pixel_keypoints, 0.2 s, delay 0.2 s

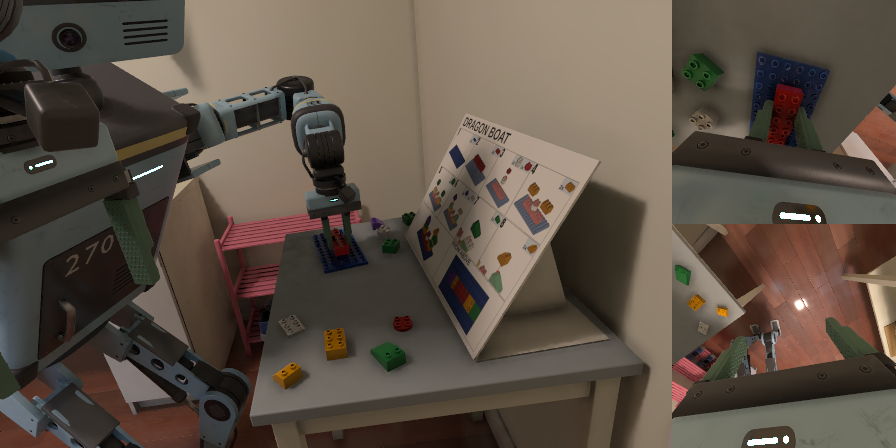R -178 63 286, 15 91 39, -31 41 -86, 110. L 7 39 901, 14 91 39, -97 20 -12, 30. Base. Camera 423, -15 -91 -39

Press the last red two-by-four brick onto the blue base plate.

L494451506494528506509523504 B500500500
